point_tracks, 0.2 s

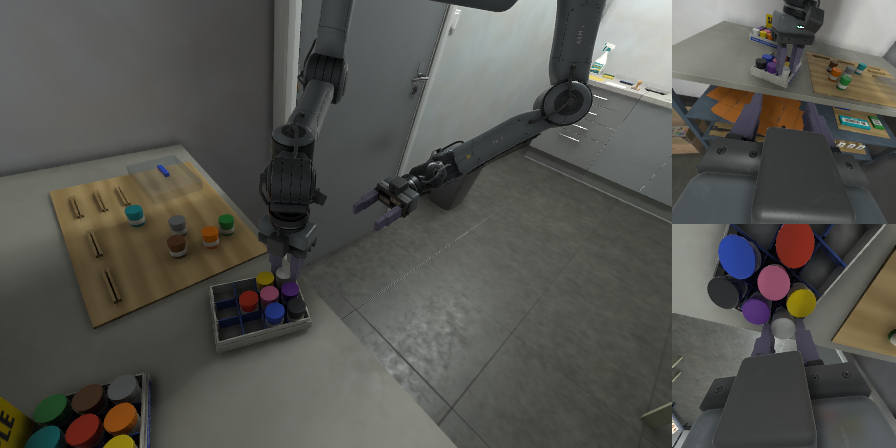R -99 90 620, -14 76 63, -91 -34 22, 32. L 74 -19 710, -76 49 -43, -65 -55 52, 60. Base. Camera 527, 14 -76 -63
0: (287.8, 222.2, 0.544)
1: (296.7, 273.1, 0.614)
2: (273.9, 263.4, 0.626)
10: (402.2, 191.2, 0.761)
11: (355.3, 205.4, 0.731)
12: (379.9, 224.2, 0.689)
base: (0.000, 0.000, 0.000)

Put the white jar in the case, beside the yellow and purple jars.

0: (287.7, 223.5, 0.546)
1: (300.0, 275.6, 0.614)
2: (270.6, 263.1, 0.629)
